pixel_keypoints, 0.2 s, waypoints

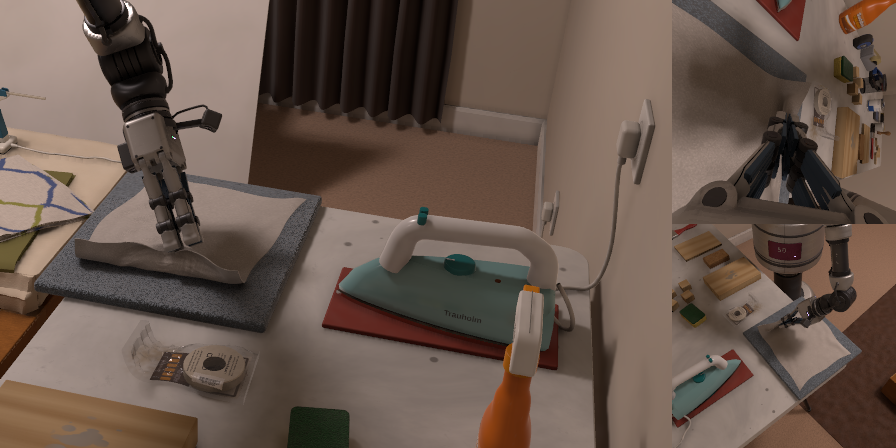R -205 14 1312, 30 94 -18, -14 -15 -98, 3. Camera 764, 8 -86 -51

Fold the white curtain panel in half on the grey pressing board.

R330388526355511519350502516
